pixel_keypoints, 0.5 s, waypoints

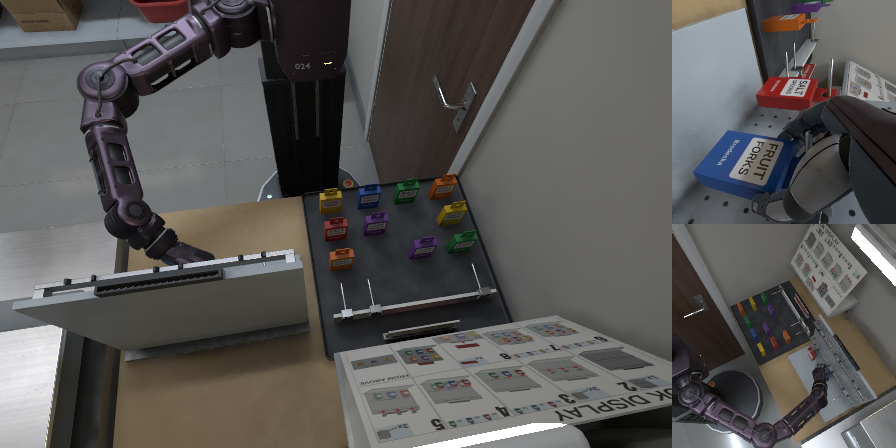R -265 135 776, 9 93 36, 98 -14 11, 49, tips 13 9 104, 18 71 105, 3 71 106, -10 64 102, -23 66 92. Base. Camera 1768, 4 -46 -89

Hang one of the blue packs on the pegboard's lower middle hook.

R356517500348603499390593501t500491500i500507500m500506500r500513500l500511499
